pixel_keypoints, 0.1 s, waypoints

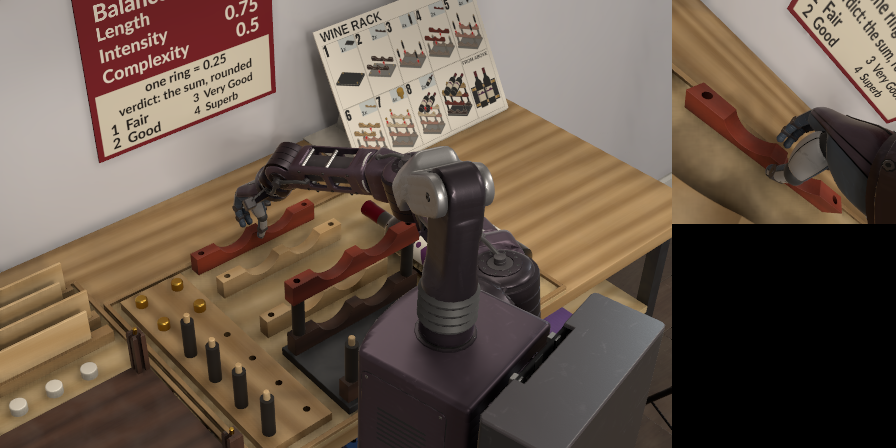R -149 4 1906, 1 80 61, -64 -46 62, 32, tips 13 17 105, 20 62 105, 5 62 105, -9 34 55, -18 32 50. Base. Camera 1209, -1 -79 -61

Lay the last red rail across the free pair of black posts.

R413426503424516505411499502t500505500i500497500m500496500r500500500l500500499 B500500500
